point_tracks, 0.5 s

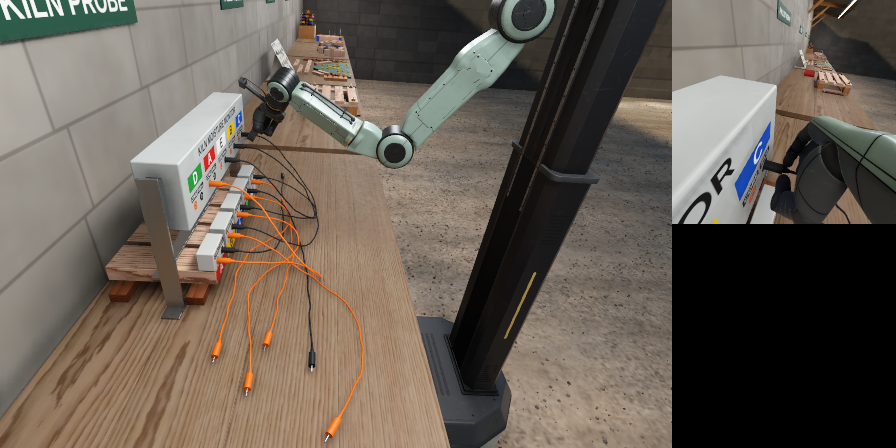R -270 -274 1170, -53 72 45, 5 -50 86, 5, tips 22 39 129, 24 73 130, 8 53 83, -13 49 75. Base. Camera 622, 6 -84 -53
0: (267.5, 105.3, 1.116)
1: (249.9, 138.8, 1.159)
2: (251.8, 136.5, 1.180)
3: (0.022, 0.039, 0.129)
4: (0.024, 0.073, 0.130)
5: (0.008, 0.053, 0.083)
6: (-0.013, 0.049, 0.075)
base: (0.000, 0.000, 0.000)

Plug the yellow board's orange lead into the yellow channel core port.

0: (271.7, 102.2, 1.104)
1: (253.7, 136.6, 1.145)
2: (255.9, 133.8, 1.171)
3: (0.022, 0.036, 0.129)
4: (0.023, 0.077, 0.131)
5: (0.008, 0.053, 0.089)
6: (-0.013, 0.049, 0.079)
base: (0.000, 0.000, -0.001)
